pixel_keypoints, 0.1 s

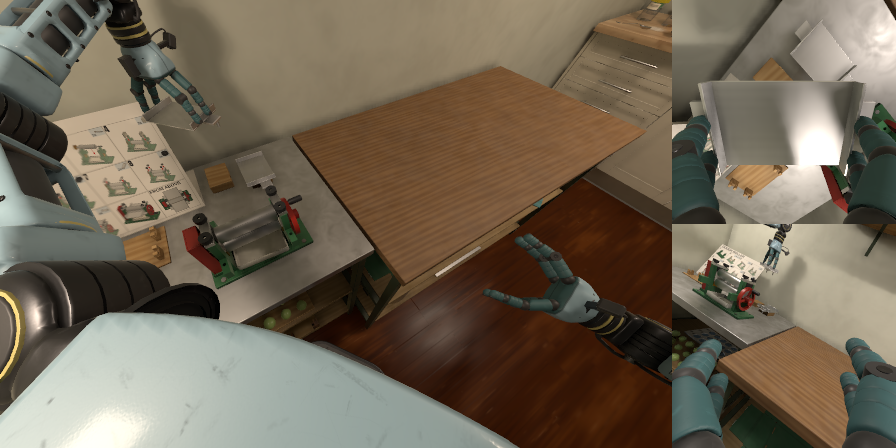R 353 89 454, -79 -50 35, 54 -84 2, 112, tips 18 -65 131, 19 65 131, -19 65 131, -19 -65 131. L -383 -273 538, -1 55 83, 96 23 -15, 112, tips 19 70 128, 19 -73 128, -19 -72 127, -19 70 128. Base. Head 23 56. Camera 563, 0 -56 -83

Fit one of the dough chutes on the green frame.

R740619500655605500689523500i500500500m500500500r500500500 L311255503373338530319345475t500459506i500566502m500562503r500443503 B500500500
